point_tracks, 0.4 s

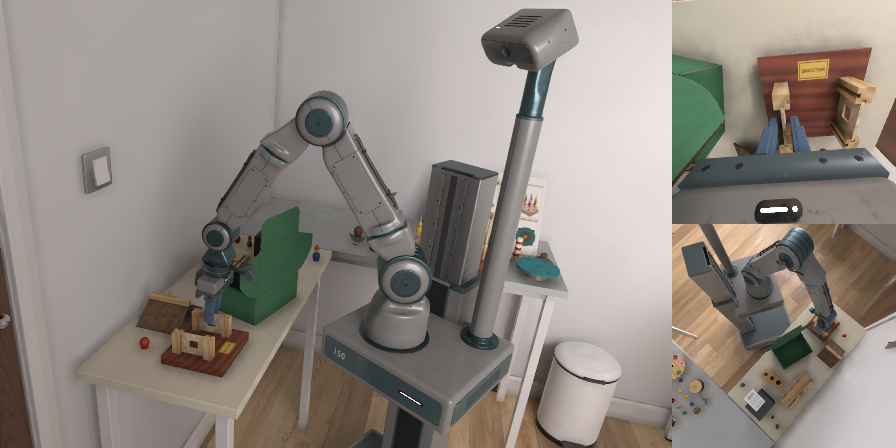R -301 221 1247, -19 91 38, -21 34 -92, 18. Base. Camera 758, 9 -93 -37
0: (215.8, 271.1, 1.202)
1: (214.1, 310.2, 1.264)
2: (207.3, 318.1, 1.230)
base: (0.000, 0.000, 0.000)

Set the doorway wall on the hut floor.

0: (216.3, 261.1, 1.197)
1: (215.4, 300.0, 1.264)
2: (206.6, 309.1, 1.222)
